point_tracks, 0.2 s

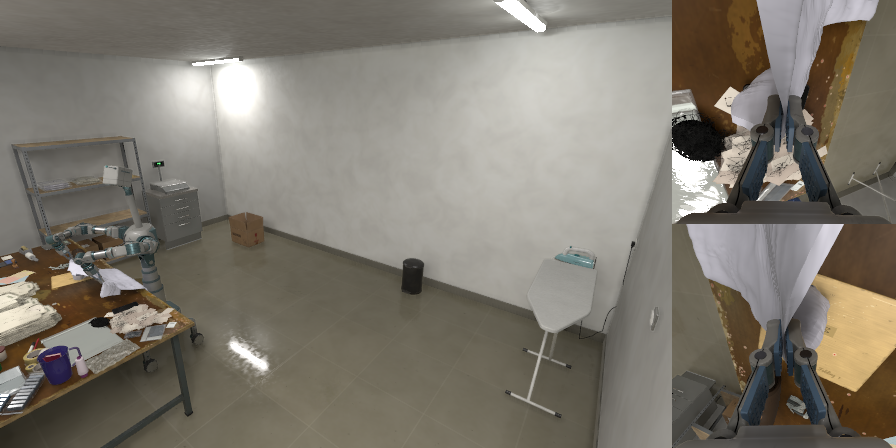R -2117 287 2798, 24 77 59, -57 60 -56, 2. L -1651 400 2455, 23 78 59, 57 -60 57, 2. Base. Camera 2205, 0 -94 -34
0: (60.5, 247.8, 2.727)
1: (72.4, 257.8, 2.804)
2: (69.6, 259.7, 2.791)
10: (89.3, 268.0, 2.384)
11: (101.7, 278.8, 2.461)
12: (98.8, 281.0, 2.448)
base: (0.000, 0.000, 0.000)

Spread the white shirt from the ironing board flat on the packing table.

0: (60.5, 247.8, 2.727)
1: (72.3, 257.8, 2.804)
2: (69.6, 259.6, 2.791)
10: (89.2, 267.9, 2.384)
11: (101.7, 278.8, 2.461)
12: (98.7, 281.0, 2.448)
